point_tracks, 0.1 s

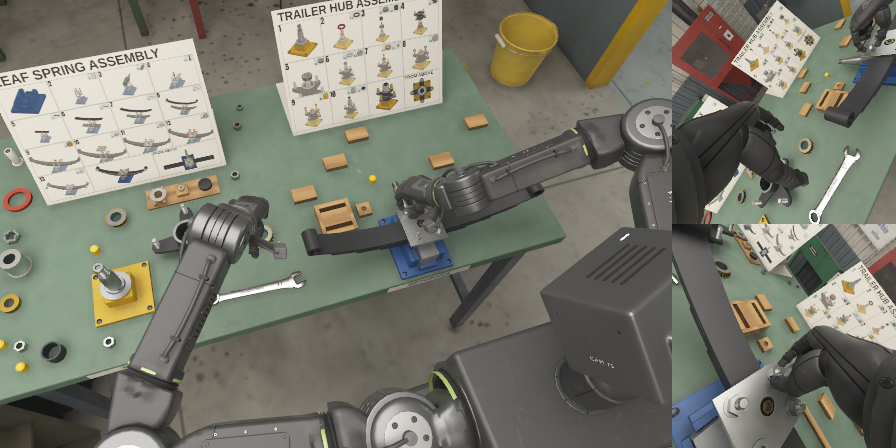R 151 -28 1021, -2 48 88, -67 -66 34, 6, tips 12 26 104, 13 53 106, 6 37 62, -9 35 55, -18 33 50. L -134 16 849, -3 49 87, -14 86 -48, 45, tips 13 0 104, 13 -79 106, 6 -37 62, -8 -34 55, -18 -33 50. Base. Camera 988, 3 -48 -88
0: (415.8, 177.8, 0.916)
1: (410.5, 213.7, 1.017)
2: (401.6, 205.8, 1.026)
3: (0.012, 0.026, 0.104)
4: (0.013, 0.053, 0.106)
5: (0.006, 0.037, 0.062)
6: (-0.009, 0.035, 0.055)
7: (-0.018, 0.033, 0.050)
10: (250.3, 195.7, 0.744)
11: (254.9, 248.5, 0.833)
12: (262.8, 216.3, 0.865)
13: (0.013, 0.000, 0.104)
14: (0.013, -0.079, 0.106)
15: (0.006, -0.037, 0.062)
16: (-0.008, -0.034, 0.055)
17: (-0.018, -0.033, 0.050)
base: (0.000, 0.000, 0.000)

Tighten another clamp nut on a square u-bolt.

0: (415.7, 177.9, 0.916)
1: (411.5, 214.8, 1.016)
2: (400.5, 204.9, 1.027)
3: (0.013, 0.022, 0.104)
4: (0.013, 0.057, 0.105)
5: (0.006, 0.037, 0.061)
7: (-0.018, 0.034, 0.050)
10: (250.1, 195.8, 0.744)
11: (254.8, 248.5, 0.833)
12: (262.7, 216.5, 0.864)
15: (0.006, -0.036, 0.061)
16: (-0.008, -0.034, 0.054)
